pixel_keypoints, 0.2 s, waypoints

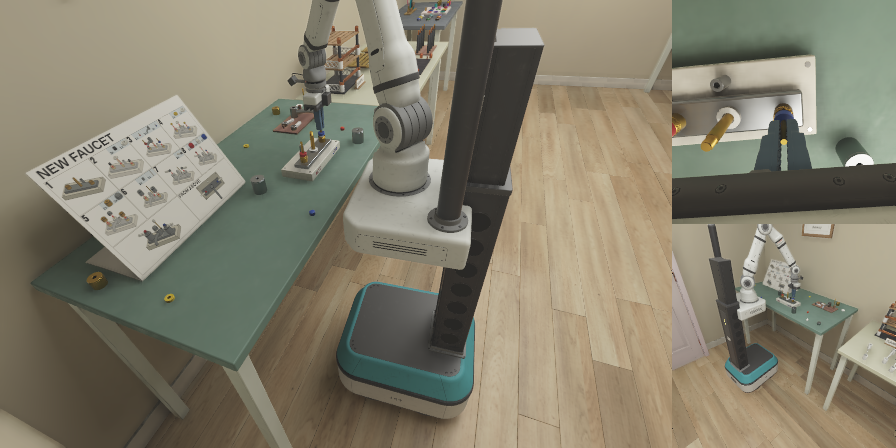R -54 -340 1181, 8 76 65, 38 -63 68, 6. Base. Camera 1457, -8 -76 -64

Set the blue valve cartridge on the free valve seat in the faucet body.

R479302503483355506484352500 B500500500
